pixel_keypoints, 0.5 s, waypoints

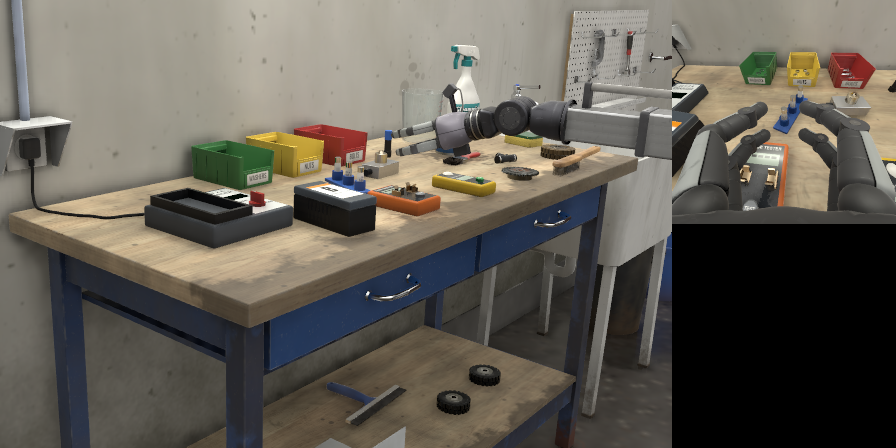R 145 -172 1725, -81 14 57, 54 -22 81, 35, tips 18 -25 147, 18 25 147, -18 25 147, -18 -25 147. Camera 453, 3 -96 -29

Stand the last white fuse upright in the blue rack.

R623359498t500500500i500500500m500500500r500500500
